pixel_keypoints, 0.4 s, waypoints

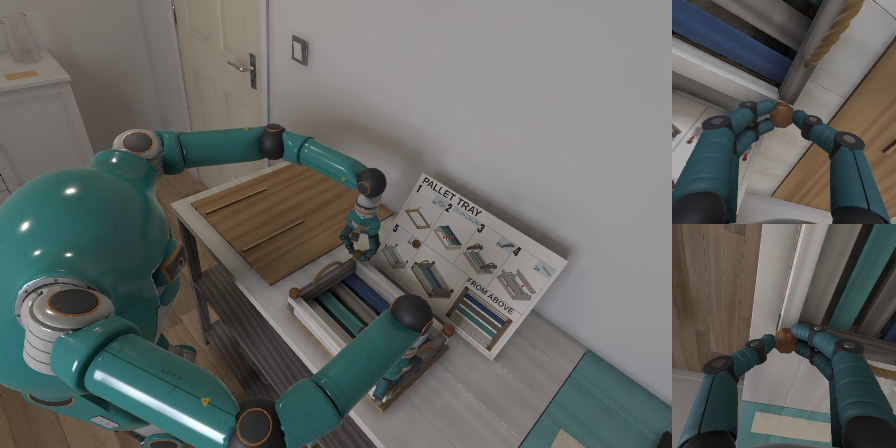R 103 331 823, -10 76 65, 51 -52 68, 17, tips 0 -17 145, 12 16 146, -12 18 147. L 60 77 1107, -10 75 66, -91 -34 25, 17, tips 0 17 145, 12 -18 147, -12 -17 146. Base. Camera 1683, 10 -75 -66

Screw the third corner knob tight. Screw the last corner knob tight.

R560691500546753496550726504t500497500i500503500m500503500 L527491500512537498529542502t500503500i500497500m500497500 B500500500
